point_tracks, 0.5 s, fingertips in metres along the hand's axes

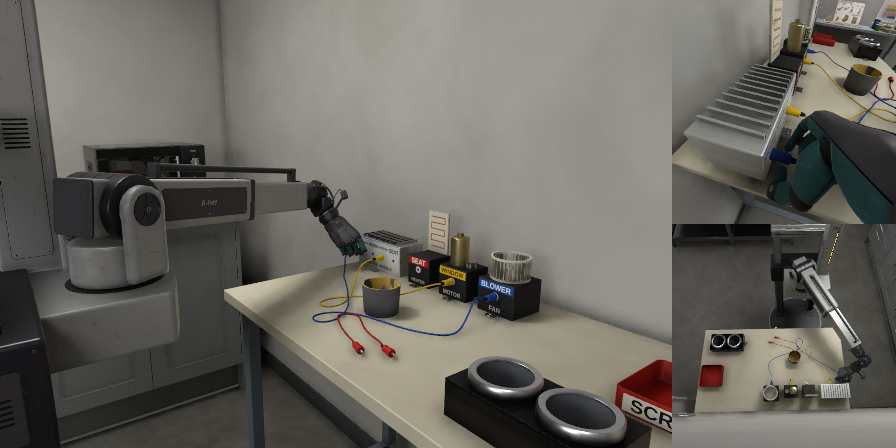R 70 93 1515, 36 77 52, 49 32 -81, 7, tips 17 28 105, 18 66 105, 7 33 74, -8 29 67, -17 31 58. Base. Camera 1297, -1 -98 -21
0: (344.2, 222.9, 1.452)
1: (355.6, 251.7, 1.525)
2: (360.2, 254.9, 1.504)
3 thumb: (0.017, 0.028, 0.105)
4 index: (0.018, 0.066, 0.105)
5 middle: (0.007, 0.033, 0.074)
6 ring: (-0.008, 0.029, 0.067)
7 little: (-0.017, 0.031, 0.058)
base: (0.000, 0.000, 0.000)

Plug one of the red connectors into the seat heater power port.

0: (340.5, 207.0, 1.427)
1: (353.1, 237.2, 1.498)
2: (357.7, 240.6, 1.474)
3 thumb: (0.017, 0.027, 0.105)
4 index: (0.017, 0.067, 0.105)
5 middle: (0.006, 0.036, 0.086)
6 ring: (-0.008, 0.031, 0.077)
7 little: (-0.018, 0.032, 0.070)
